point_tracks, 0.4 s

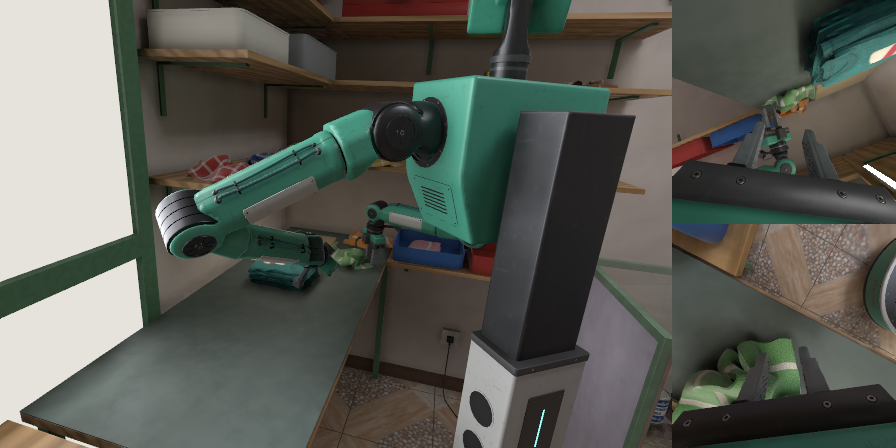R 140 141 1496, -9 92 39, 34 39 -85, 36. L -28 118 1168, 19 22 96, -71 -64 29, 46. Base. Camera 1387, 5 -96 -28
0: (373.7, 231.0, 1.449)
1: (367.0, 254.8, 1.520)
2: (372.9, 261.4, 1.472)
10: (317.1, 255.1, 1.053)
11: (318.7, 253.5, 1.178)
12: (333.5, 267.7, 1.158)
base: (0.000, 0.000, 0.000)

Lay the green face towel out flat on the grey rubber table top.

0: (372.6, 232.4, 1.458)
1: (366.3, 256.6, 1.525)
2: (372.0, 262.7, 1.480)
